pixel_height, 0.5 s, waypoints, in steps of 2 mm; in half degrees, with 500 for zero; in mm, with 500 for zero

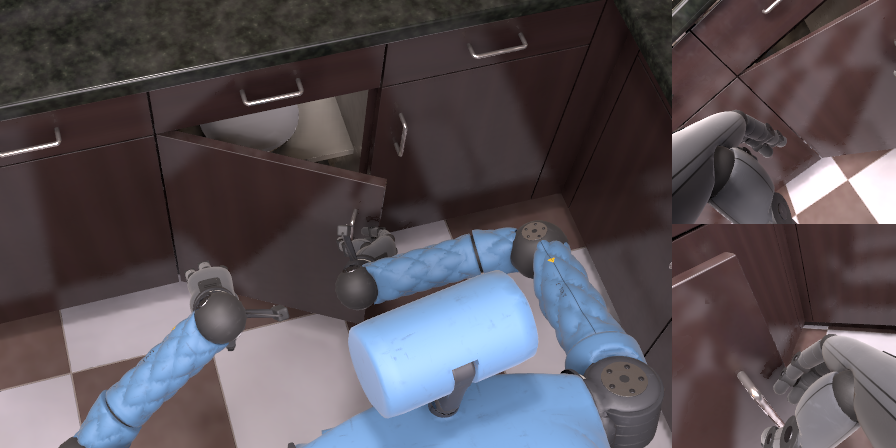R 115 1723 972, -43 66 61, 89 24 38, 34, tips 17 21 123, 26 72 125, 6 72 124, -15 73 121. L -111 1581 757, 0 100 0, 28 0 -96, 96, tips 17 13 122, 29 -106 123, 6 -107 125, -18 -107 121. Camera 2255, 4 86 50, 100 -5 0

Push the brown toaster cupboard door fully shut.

R360202266505481503499t501500500i500500500m500500500r500500500 L220309337
